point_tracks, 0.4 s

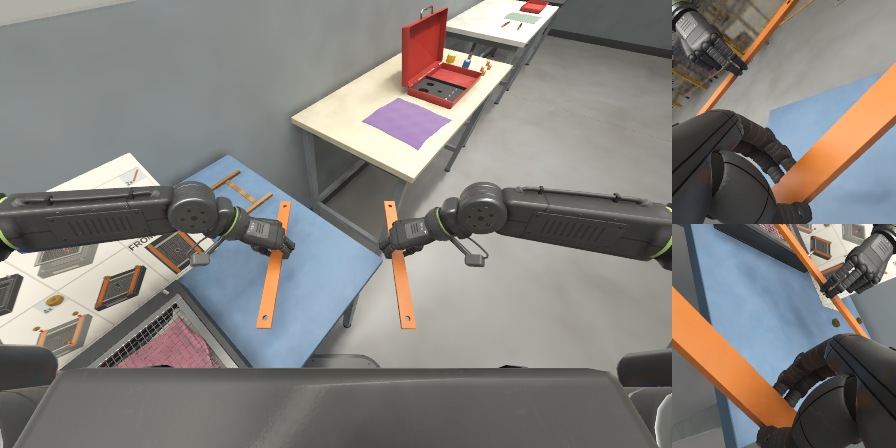R 143 68 519, 0 48 88, -100 0 0, 22, tips 12 22 104, 19 57 105, 5 57 105, -9 36 47, -18 35 43. L -137 68 518, 0 48 88, -100 0 1, 22, tips 13 -22 104, 20 -57 105, 5 -57 105, -8 -36 47, -18 -35 43. Base. Head 0 55. Camera 582, 0 -57 -82
0: (412.4, 228.7, 0.414)
1: (405.6, 252.4, 0.519)
2: (387.4, 252.4, 0.519)
3: (0.012, 0.022, 0.104)
4: (0.019, 0.057, 0.105)
5: (0.005, 0.057, 0.105)
6: (-0.009, 0.036, 0.047)
7: (-0.018, 0.035, 0.043)
10: (260.2, 228.4, 0.412)
11: (266.4, 252.3, 0.518)
12: (284.7, 252.4, 0.517)
13: (0.013, -0.022, 0.104)
14: (0.020, -0.057, 0.105)
15: (0.005, -0.057, 0.105)
16: (-0.008, -0.036, 0.047)
17: (-0.018, -0.035, 0.043)
base: (0.000, 0.000, 0.000)
head: (0.001, 0.960)

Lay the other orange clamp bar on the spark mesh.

0: (413.1, 228.6, 0.413)
1: (402.9, 252.3, 0.519)
2: (391.2, 252.3, 0.519)
3: (0.015, 0.049, 0.094)
4: (0.018, 0.043, 0.101)
5: (0.004, 0.044, 0.100)
6: (-0.009, 0.035, 0.047)
10: (260.8, 228.1, 0.412)
11: (270.1, 252.1, 0.517)
12: (282.0, 252.1, 0.517)
13: (0.015, -0.047, 0.095)
14: (0.018, -0.044, 0.101)
15: (0.005, -0.045, 0.100)
16: (-0.009, -0.036, 0.046)
base: (-0.002, 0.004, 0.029)
